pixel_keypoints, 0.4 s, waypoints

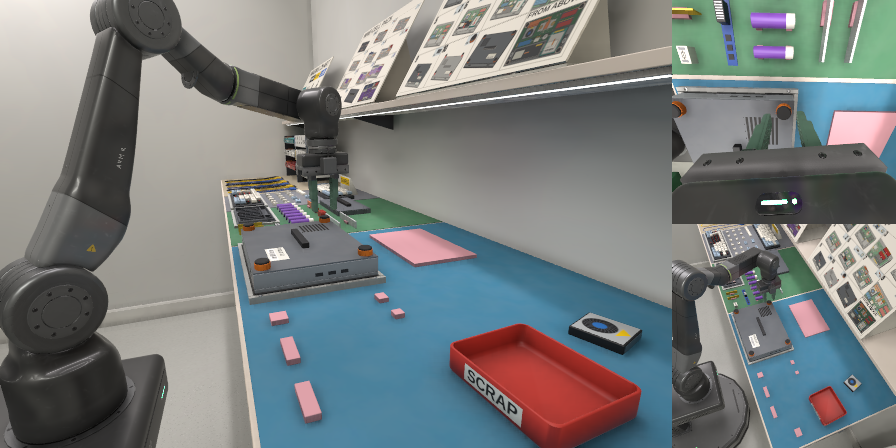R -28 -44 866, 3 97 25, 91 -12 39, 36. Base. Camera 256, -3 -97 -24

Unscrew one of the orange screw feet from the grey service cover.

R484408506476488506498483506 B500500500
